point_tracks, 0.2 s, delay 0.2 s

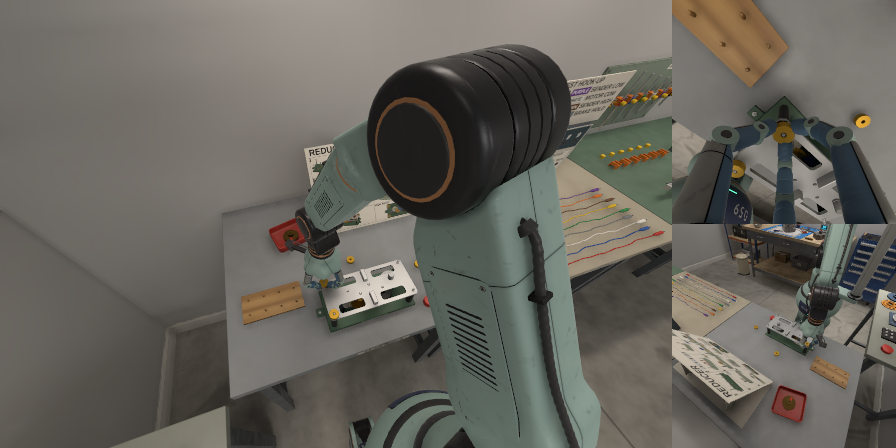R -32 156 698, 0 66 75, 82 -43 38, 19, tips 0 -18 146, 15 9 146, -14 10 146. Base. Camera 715, 0 -65 -76
0: (321.2, 255.7, 0.607)
1: (317.0, 284.4, 0.690)
2: (329.0, 277.0, 0.705)
3: (0.000, -0.018, 0.146)
4: (0.015, 0.009, 0.146)
5: (-0.014, 0.010, 0.146)
base: (0.000, 0.000, 0.000)

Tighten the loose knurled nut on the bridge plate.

0: (321.3, 255.6, 0.607)
1: (319.0, 279.2, 0.700)
2: (327.3, 281.9, 0.694)
3: (0.000, -0.011, 0.143)
4: (0.007, 0.004, 0.142)
5: (-0.008, 0.003, 0.142)
